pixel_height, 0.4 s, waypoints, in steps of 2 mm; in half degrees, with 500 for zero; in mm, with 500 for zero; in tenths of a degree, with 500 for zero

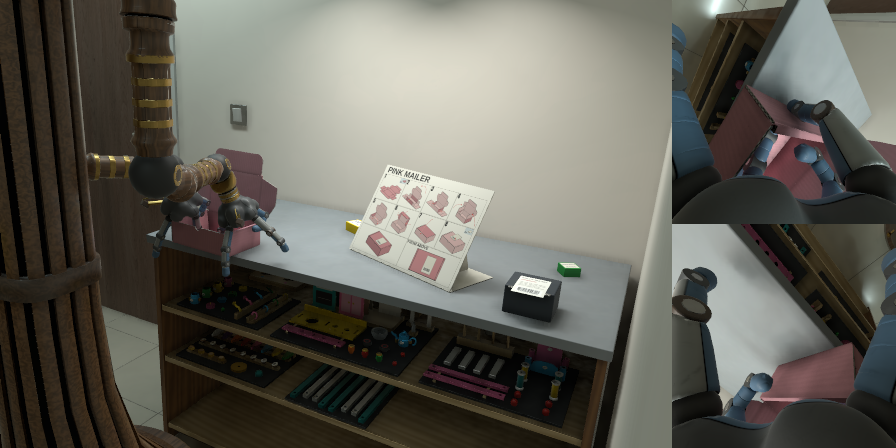R -227 601 1693, 36 91 20, -82 21 54, 195, tips 0 -117 175, 140 0 160, -2 146 156, -34 0 124. L -462 597 1835, 4 84 54, -81 -29 51, 13, tips 0 20 183, 141 0 160, 1 -12 179, -33 0 132. Base. Camera 1447, 1 29 96, 100 -4 0

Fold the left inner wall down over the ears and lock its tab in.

R253251417492500491500t500500500i500500500m507490508r500500500 L189229426493500490489t500479489i500500500m499511494r501500500 B500500500
